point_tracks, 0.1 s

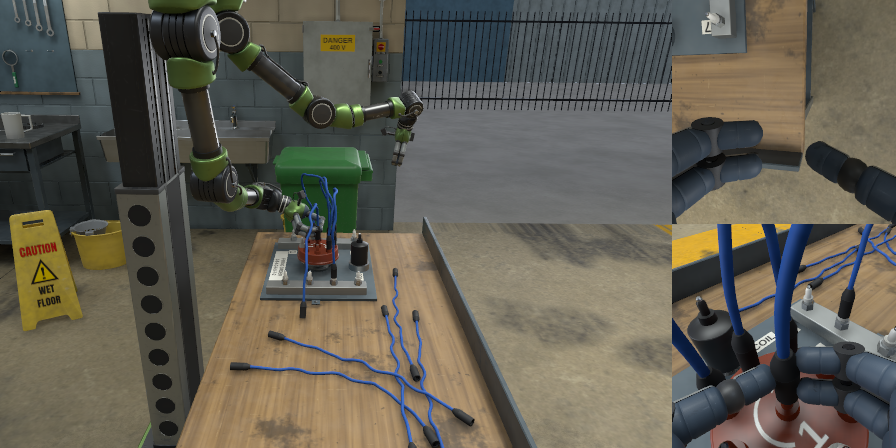R -54 28 1619, 68 61 -40, -64 25 -72, 11, tips 0 -13 129, 12 15 128, -12 15 130. L 225 -219 1896, -21 96 16, 9 -14 99, 26, tips 0 22 129, 12 -21 130, -12 -21 130. Base. Camera 750, 1 -93 -36
0: (294.0, 209.3, 1.667)
1: (321.5, 230.4, 1.630)
2: (315.1, 232.9, 1.608)
3: (0.000, -0.013, 0.129)
4: (0.012, 0.015, 0.128)
5: (-0.012, 0.015, 0.130)
10: (402.1, 133.1, 1.878)
11: (394.5, 164.6, 1.919)
12: (394.8, 164.9, 1.874)
13: (0.000, 0.022, 0.129)
14: (0.012, -0.021, 0.130)
15: (-0.012, -0.021, 0.130)
base: (0.000, 0.000, 0.000)

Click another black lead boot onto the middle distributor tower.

0: (294.2, 210.1, 1.668)
1: (320.5, 231.5, 1.627)
2: (316.4, 233.2, 1.613)
3: (0.000, -0.001, 0.122)
4: (0.012, 0.003, 0.121)
5: (-0.012, 0.002, 0.121)
10: (402.1, 133.2, 1.878)
11: (394.4, 164.6, 1.920)
12: (394.8, 164.9, 1.874)
15: (-0.012, -0.020, 0.130)
